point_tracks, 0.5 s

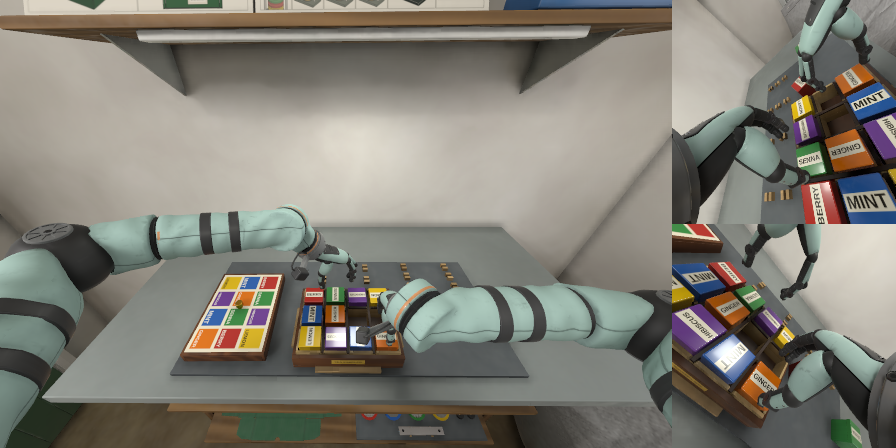R 107 213 476, 3 83 55, 2 -55 83, 58, tips 13 4 104, 20 74 105, 6 75 106. L 2 136 541, 1 83 56, -92 22 -32, 59, tips 12 -3 105, 20 -75 105, 6 -75 106. Base. Camera 538, -1 -83 -56
0: (391.8, 284.8, 0.410)
1: (388.9, 341.5, 0.444)
2: (382.6, 307.5, 0.508)
3: (0.013, 0.004, 0.104)
4: (0.020, 0.074, 0.105)
5: (0.006, 0.075, 0.106)
10: (335.6, 240.5, 0.473)
11: (320.4, 284.5, 0.528)
12: (350.4, 274.7, 0.553)
13: (0.012, -0.003, 0.105)
14: (0.020, -0.075, 0.105)
15: (0.006, -0.075, 0.106)
base: (0.000, 0.000, 0.000)

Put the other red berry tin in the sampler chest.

0: (456.3, 275.8, 0.428)
1: (448.4, 330.9, 0.462)
2: (434.5, 299.1, 0.527)
3: (0.013, 0.003, 0.104)
10: (397.0, 243.6, 0.468)
11: (375.2, 287.7, 0.523)
12: (403.1, 277.5, 0.549)
13: (0.012, -0.004, 0.105)
